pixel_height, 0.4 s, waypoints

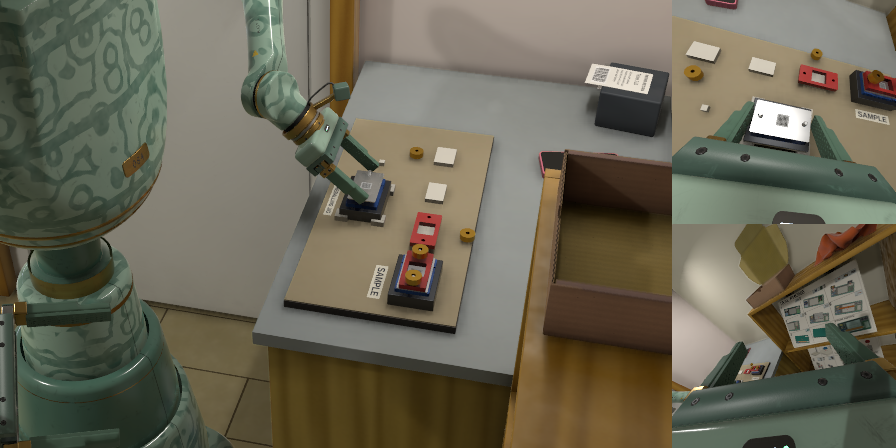R -205 687 659, 97 10 22, 17 37 -91, 110. L 52 1004 1402, 73 67 -16, -22 0 -98, 80. Base. Camera 1071, 0 62 79, 100 -1 0

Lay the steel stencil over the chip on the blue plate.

R100372384 L364180063500499500499 B500500500
